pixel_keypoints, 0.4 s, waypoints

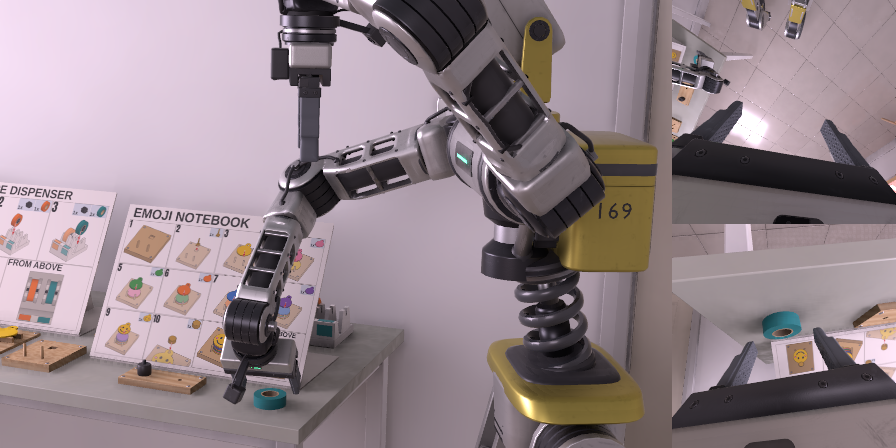R -110 261 1737, 10 56 82, -99 -5 16, 79. L -34 -95 1265, -2 98 20, 6 20 -98, 110. Base. Camera 1400, 2 -98 -20

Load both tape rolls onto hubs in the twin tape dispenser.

R422703505 L473229500 B500500500
